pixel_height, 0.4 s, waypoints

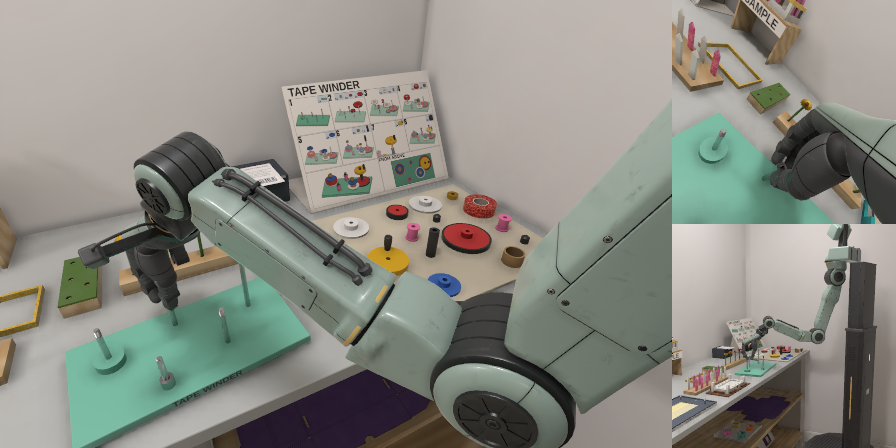R -252 400 428, 0 100 0, -69 0 73, 7, tips 20 43 149, 31 69 150, 8 69 150, -13 52 68. Base. Camera 483, 0 54 84, 100 0 0

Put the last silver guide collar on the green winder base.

R166297075500500500493t500507498i499496498m500496498r500500500 B500500500
